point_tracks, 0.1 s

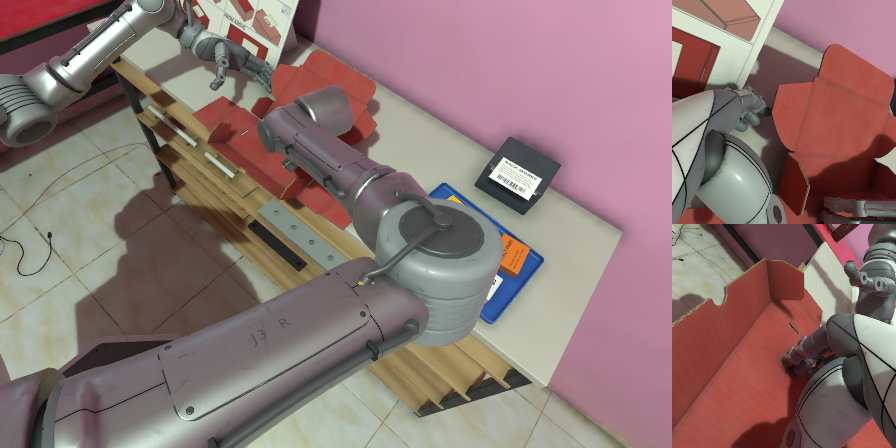R -105 -152 792, 4 35 94, -77 -58 25, 99, tips 9 -7 133, 23 108 136, 6 107 135, -12 109 131. L -190 -303 818, 48 87 -8, -60 26 -75, 104, tips 6 34 119, 25 -137 117, 7 -138 116, -11 -138 114. Base. Camera 1372, 9 -53 -84
0: (275.5, 118.5, 0.679)
1: (307.0, 167.7, 0.777)
2: (266.1, 138.1, 0.806)
3: (0.009, -0.007, 0.133)
4: (0.023, 0.108, 0.136)
5: (0.006, 0.107, 0.135)
6: (-0.012, 0.109, 0.131)
10: (225.1, 41.9, 0.828)
11: (226.9, 86.2, 0.771)
12: (270.2, 87.2, 0.864)
13: (0.006, 0.034, 0.119)
14: (0.025, -0.137, 0.117)
15: (0.007, -0.138, 0.116)
16: (-0.011, -0.138, 0.114)
base: (0.000, 0.000, 0.000)

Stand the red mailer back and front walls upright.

0: (276.1, 123.4, 0.686)
1: (303.3, 170.0, 0.787)
2: (268.2, 143.6, 0.811)
3: (0.009, -0.002, 0.135)
4: (0.024, 0.108, 0.136)
5: (0.006, 0.108, 0.135)
6: (-0.011, 0.110, 0.131)
10: (237.5, 50.8, 0.827)
11: (235.0, 94.0, 0.764)
12: (281.2, 96.0, 0.852)
13: (0.005, 0.033, 0.119)
14: (0.025, -0.136, 0.118)
15: (0.007, -0.137, 0.118)
